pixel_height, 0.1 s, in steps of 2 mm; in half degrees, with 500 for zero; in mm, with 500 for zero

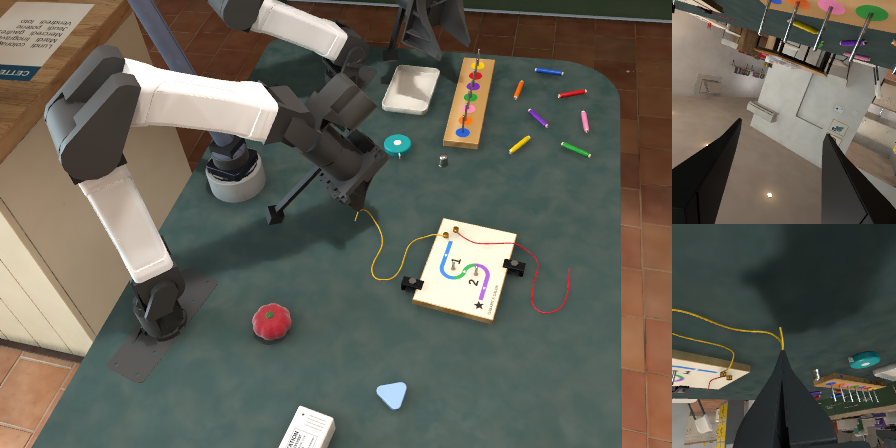R -39 764 717, 45 85 28, -53 0 85, 0. L 143 685 1017, 64 20 -74, 73 15 67, 75. Camera 1598, -7 74 66, 100 10 0

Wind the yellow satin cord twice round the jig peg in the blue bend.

R356205418500500500500 L450047457
